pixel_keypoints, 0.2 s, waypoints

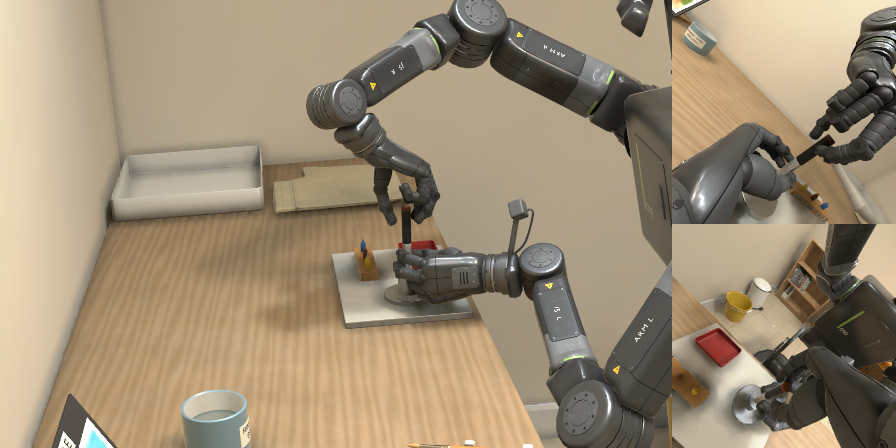R 108 -14 1770, 6 94 34, 96 -14 23, 26, tips 15 26 124, 23 67 125, 6 67 125, -10 40 66, -22 39 59. L 118 53 1789, -55 -16 82, 83 -23 51, 11, tips 15 -33 124, 24 -59 126, 6 -60 125, -10 -40 66, -21 -39 59. Base. Camera 741, -6 -94 -34

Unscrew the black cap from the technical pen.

R564376500554488500579482500t500500500i500500500m500500500r500500500l500500500 L620570500577546498567550502t500496500i500502499m500505500r500500500l500500500 B500500500
